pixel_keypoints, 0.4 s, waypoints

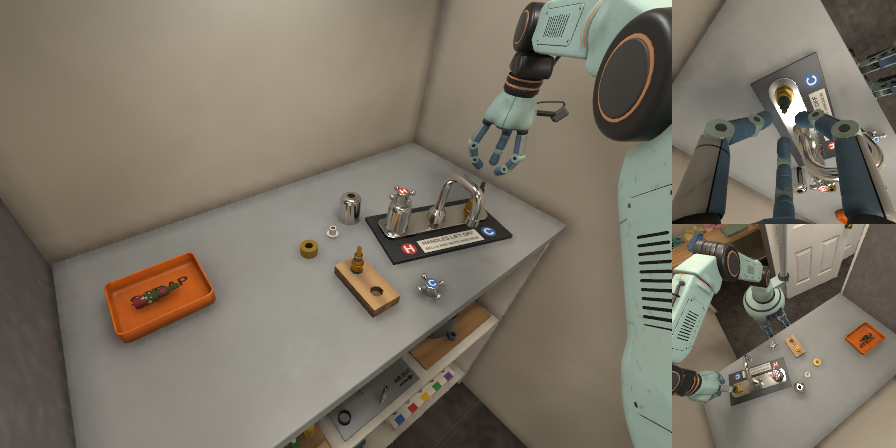R 332 -129 709, -5 77 64, -58 50 -64, 30, tips 0 -23 147, 20 12 146, -20 12 147. Base. Camera 490, 5 -76 -64

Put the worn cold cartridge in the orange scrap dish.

R666363547649430544642445541t500500500i500500500m500500500
